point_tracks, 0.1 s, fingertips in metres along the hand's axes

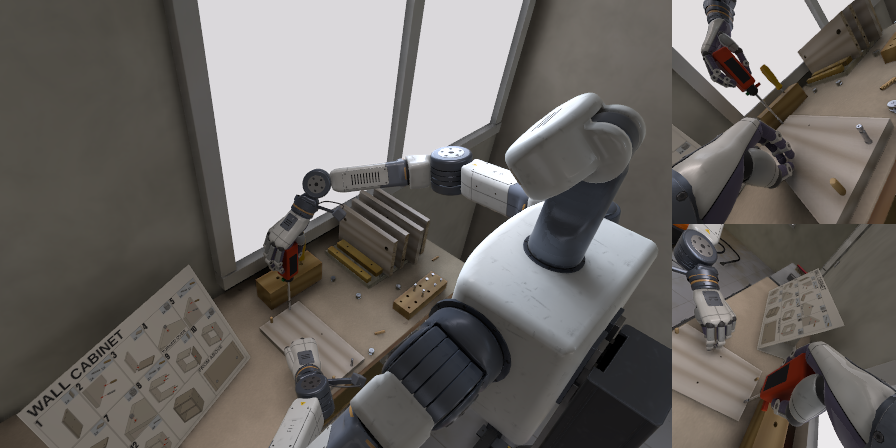R -121 101 1174, -5 78 62, -73 40 -56, 36, tips 12 23 124, 21 73 125, 4 75 125, -12 69 121, -28 71 109. L -74 340 1150, -13 42 90, 19 90 -40, 1, tips 15 -40 124, 24 -56 125, 6 -56 125, -10 -41 66, -21 -39 59. Base. Camera 1031, 4 -77 -64
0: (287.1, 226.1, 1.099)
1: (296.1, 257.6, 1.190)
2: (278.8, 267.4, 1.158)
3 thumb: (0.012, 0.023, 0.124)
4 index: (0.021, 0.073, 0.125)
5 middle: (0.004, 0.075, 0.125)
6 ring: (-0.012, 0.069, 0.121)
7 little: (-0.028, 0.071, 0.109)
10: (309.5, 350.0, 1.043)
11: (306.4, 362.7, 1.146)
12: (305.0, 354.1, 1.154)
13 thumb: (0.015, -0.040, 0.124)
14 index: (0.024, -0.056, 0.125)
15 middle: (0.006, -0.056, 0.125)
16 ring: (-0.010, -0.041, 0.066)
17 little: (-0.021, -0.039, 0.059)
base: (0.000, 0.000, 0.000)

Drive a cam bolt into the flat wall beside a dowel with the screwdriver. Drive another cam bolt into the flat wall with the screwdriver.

0: (286.3, 224.3, 1.099)
1: (293.1, 257.3, 1.185)
2: (280.4, 264.5, 1.162)
3 thumb: (0.016, 0.055, 0.113)
4 index: (0.020, 0.054, 0.120)
5 middle: (0.004, 0.062, 0.121)
7 little: (-0.028, 0.072, 0.109)
10: (309.2, 352.5, 1.048)
11: (306.6, 369.1, 1.147)
12: (304.0, 353.2, 1.163)
13 thumb: (0.014, -0.021, 0.127)
16 ring: (-0.010, -0.041, 0.065)
17 little: (-0.021, -0.039, 0.060)
